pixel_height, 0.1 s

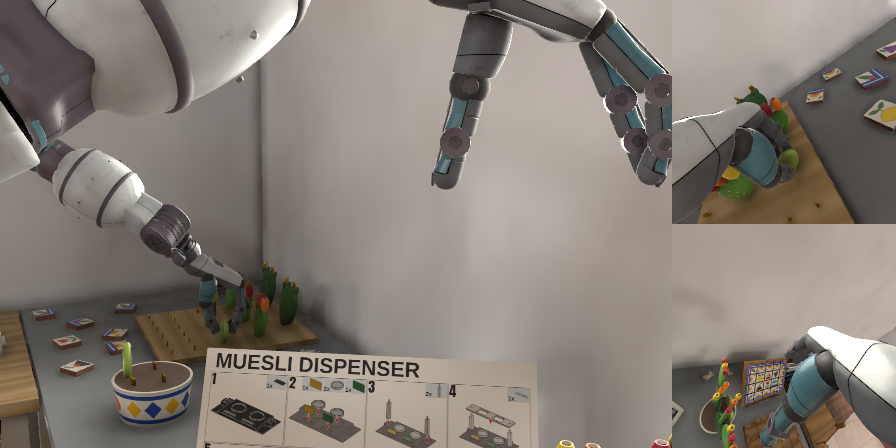R 153 69 551, 10 99 -3, 95 -10 -28, 119, tips 21 -14 152, 30 130 154, 6 130 155. L -246 570 1592, 0 100 1, -91 0 -42, 16, tips 22 -40 154, 34 -76 155, 9 -76 155. Camera 629, 0 21 98, 100 -1 0

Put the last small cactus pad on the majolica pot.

R542160560t500500500i500500500m500500500 L222326052500500500484t499495499i500507499m500506499
